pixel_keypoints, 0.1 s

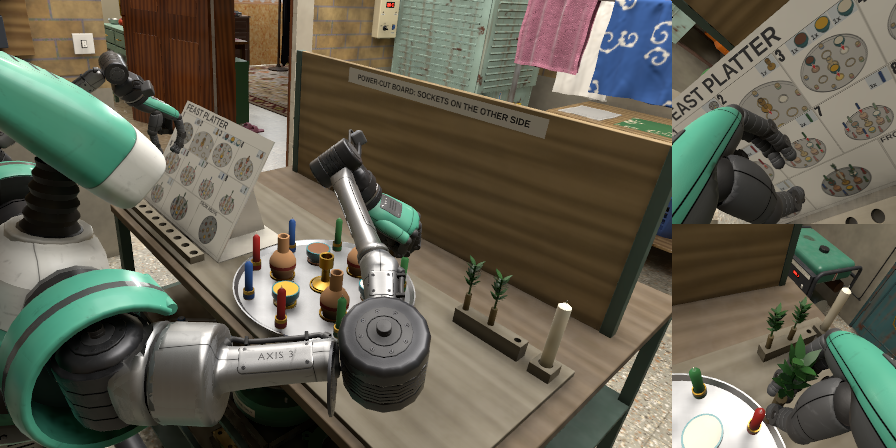R 105 42 903, 0 67 74, 98 14 -12, 5, tips 15 34 125, 23 53 125, 6 55 125, -10 41 61, -21 40 55. L -410 -183 1214, -8 89 44, -67 28 -69, 25, tips 15 -27 124, 23 -67 126, 7 -67 125, -10 -40 66, -22 -39 60. Base. Camera 620, 7 -89 -45

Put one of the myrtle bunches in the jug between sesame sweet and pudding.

R555435545543504540553506543t500505499i500499500m500497499r500500500l500500500 L328313500322389498341384502t500500500i500500500m500500500r500500500l500500500 B500500500
